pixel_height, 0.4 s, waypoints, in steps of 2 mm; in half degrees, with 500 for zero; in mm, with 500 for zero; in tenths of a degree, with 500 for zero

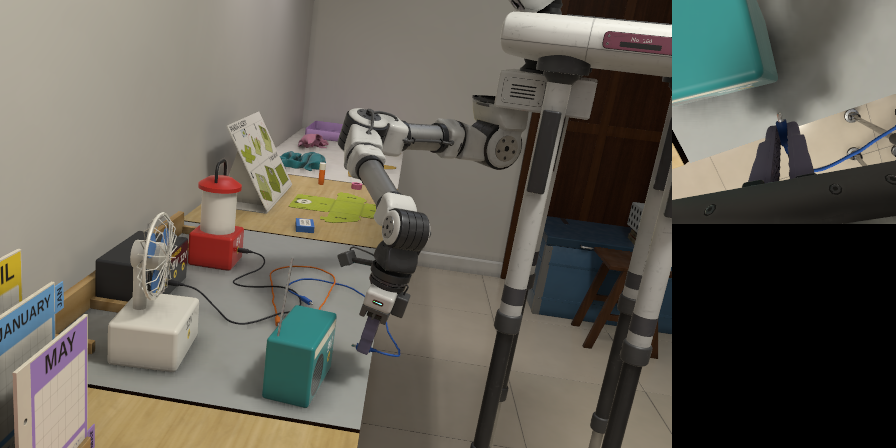R 110 524 1050, -18 98 4, 25 1 97, 10. Base. Camera 1367, 3 28 96, 99 -11 0

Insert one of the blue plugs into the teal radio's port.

R361347420500501500490 B500500500
